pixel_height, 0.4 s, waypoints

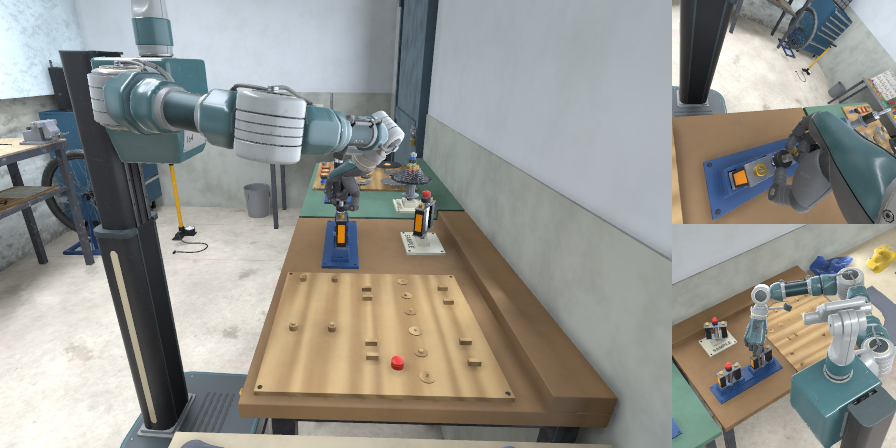R 16 324 878, 0 100 1, -67 0 74, 15, tips 17 26 107, 17 68 107, 6 44 74, -10 40 66, -21 39 59. Base. Camera 440, 0 38 92, 100 -1 0

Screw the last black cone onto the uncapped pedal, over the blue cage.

R341208115499520499492t500505500i500495501m499500500r500500500l500500500 B500500500
